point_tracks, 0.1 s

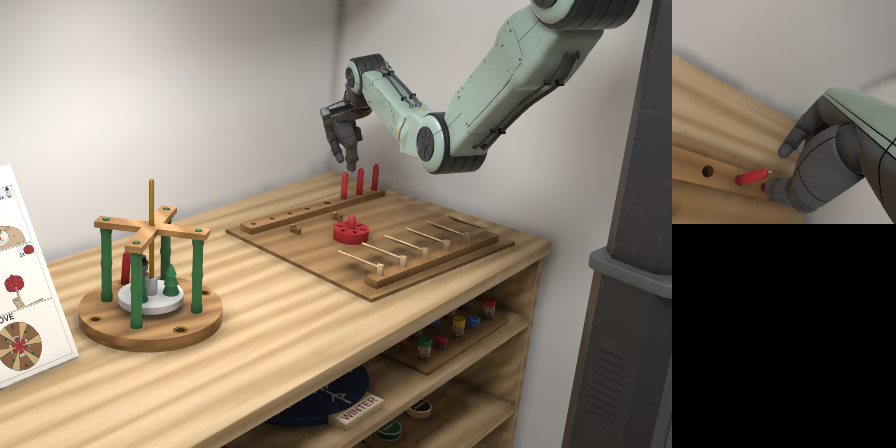R 20 -139 2050, 13 85 51, -45 -41 80, 16, tips 19 32 149, 21 81 150, 8 52 89, -13 48 80. Base. Camera 726, 7 -93 -36
0: (337.1, 107.7, 1.988)
1: (348.2, 161.4, 2.036)
2: (340.7, 155.5, 2.064)
3: (0.019, 0.032, 0.149)
4: (0.021, 0.081, 0.150)
5: (0.008, 0.052, 0.089)
6: (-0.013, 0.048, 0.080)
base: (0.000, 0.000, 0.000)

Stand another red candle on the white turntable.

0: (336.7, 109.5, 1.990)
1: (347.9, 162.9, 2.037)
2: (340.9, 156.9, 2.066)
4: (0.021, 0.080, 0.150)
5: (0.007, 0.053, 0.089)
